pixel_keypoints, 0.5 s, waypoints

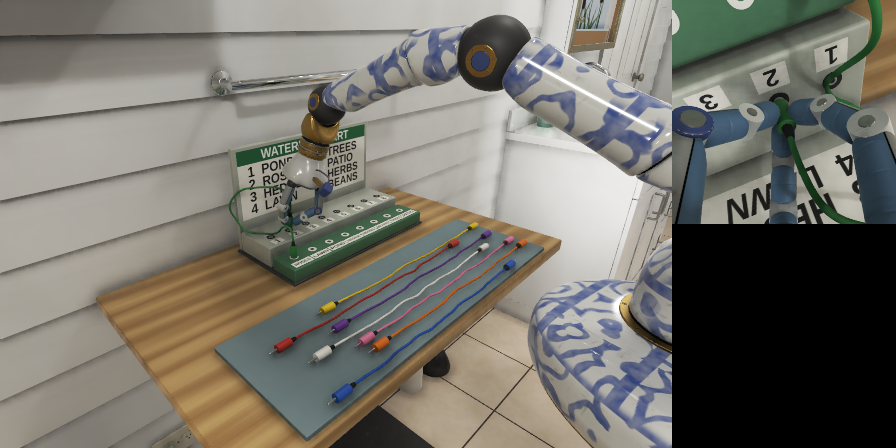R -98 -11 902, -33 86 39, -95 -30 -12, 8, tips 0 -12 142, 11 6 144, -10 5 143. Base. Camera 446, -1 -91 -42

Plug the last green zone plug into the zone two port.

R471425508459503507450498508t500511494i479488485m522488484 B500500500
